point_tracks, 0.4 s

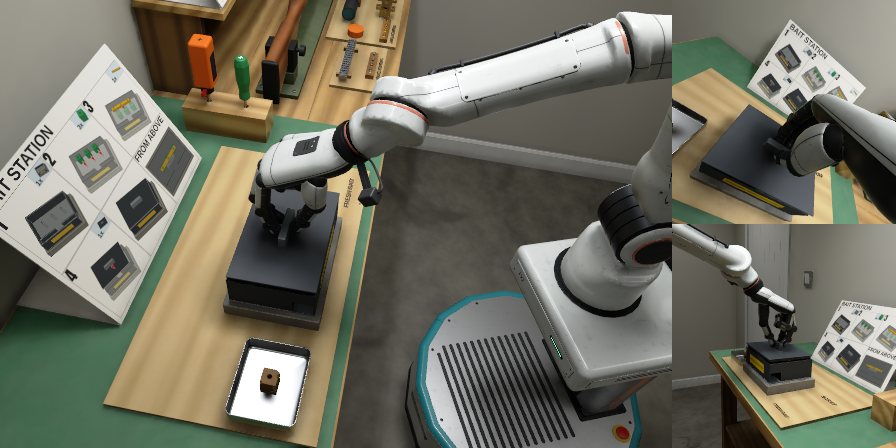R -81 -2 902, -12 62 77, -98 -21 2, 8, tips 21 55 176, 33 84 178, 8 85 177, -14 60 79, -31 59 72. Base. Camera 852, 6 -62 -78
0: (291.5, 172.6, 0.809)
1: (295.2, 223.8, 0.902)
2: (279.2, 220.3, 0.902)
3: (0.021, 0.055, 0.176)
4: (0.033, 0.084, 0.178)
5: (0.008, 0.085, 0.177)
6: (-0.014, 0.060, 0.079)
7: (-0.031, 0.059, 0.072)
base: (0.000, 0.000, 0.000)

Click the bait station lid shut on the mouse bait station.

0: (291.8, 177.2, 0.818)
1: (293.1, 227.0, 0.910)
2: (281.7, 224.5, 0.911)
3: (0.024, 0.085, 0.163)
4: (0.031, 0.068, 0.171)
5: (0.008, 0.071, 0.171)
6: (-0.014, 0.061, 0.079)
7: (-0.030, 0.059, 0.073)
